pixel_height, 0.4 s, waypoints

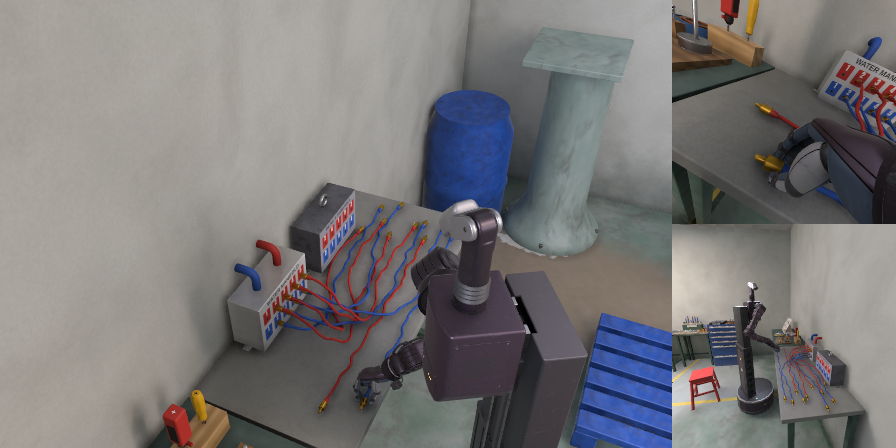R 39 1494 1103, -19 95 -25, -90 -6 44, 13, tips 13 25 104, 20 51 105, 6 50 105, -8 34 54, -18 33 48. Base. Camera 1508, -2 62 78, 100 3 0

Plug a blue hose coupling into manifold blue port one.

R364398013500500500488t502518495i498489497m499491496r500500496l501500496 B500500500
